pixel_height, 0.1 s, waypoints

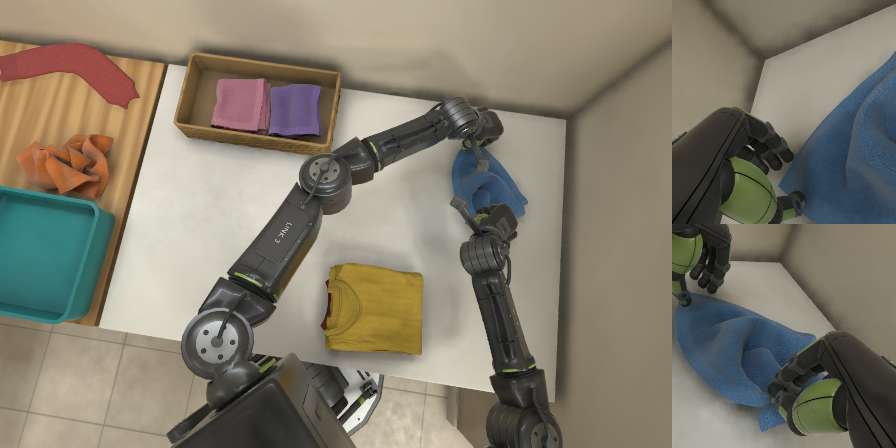R 333 848 177, -7 97 23, 87 -5 50, 0, tips 18 49 121, 23 57 126, 8 53 126, -13 49 122, -27 50 109. L 343 866 367, 3 100 1, -93 3 -37, 30, tips 15 -24 124, 21 -69 126, 4 -69 125, -13 -70 122, -27 -72 109. Base. Camera 897, 0 98 19, 100 0 0

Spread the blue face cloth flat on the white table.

R478217049t504535475i495472485m497488492r500501500l500500500 L471146016500500500501t500500501i500500500m500500500r500500500l500500500 B500500500
